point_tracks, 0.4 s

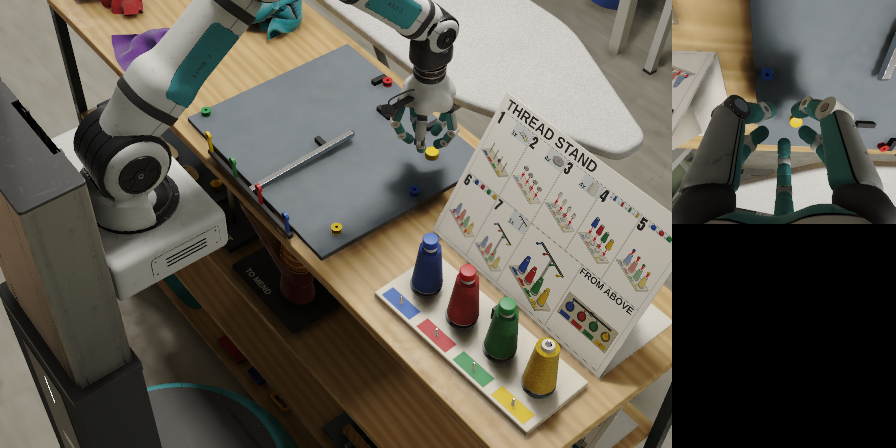R 168 -167 1916, 0 68 74, 25 -71 66, 40, tips 0 -28 147, 26 -8 146, 16 22 147, -16 23 146, -27 -9 146. Base. Camera 2259, 0 -67 -74
0: (427.4, 86.0, 1.828)
1: (420.4, 145.6, 1.896)
2: (426.4, 124.9, 1.936)
3: (0.000, -0.028, 0.147)
4: (0.026, -0.008, 0.146)
5: (0.016, 0.022, 0.147)
6: (-0.016, 0.023, 0.146)
7: (-0.027, -0.009, 0.146)
base: (0.000, 0.000, 0.000)

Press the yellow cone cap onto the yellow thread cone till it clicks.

0: (436.5, 85.1, 1.894)
1: (429.2, 142.4, 1.963)
2: (435.1, 122.4, 2.002)
3: (0.000, -0.028, 0.146)
4: (0.026, -0.009, 0.146)
5: (0.015, 0.022, 0.147)
7: (-0.026, -0.009, 0.146)
